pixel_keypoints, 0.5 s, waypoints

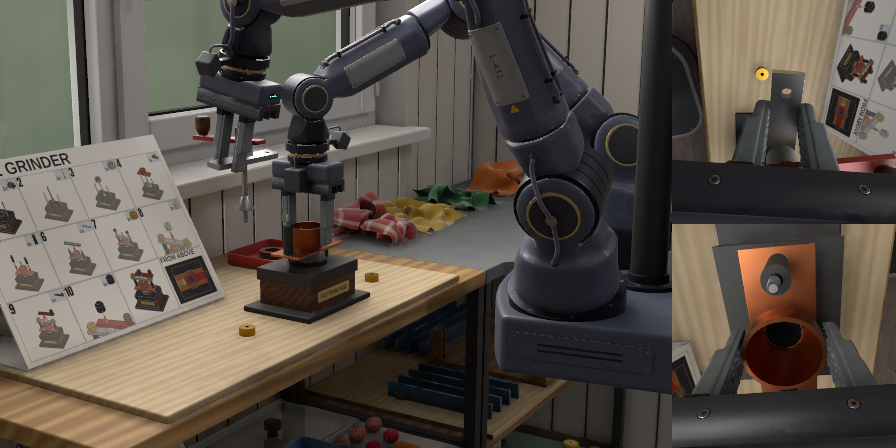R -45 17 1733, 0 97 22, 84 12 -53, 58. L -148 -89 1500, -17 94 31, -82 -31 48, 21. Base. Camera 520, 0 -98 -22

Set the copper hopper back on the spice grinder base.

R471408500448512503496523498 L406278500389400497400406503 B500500500
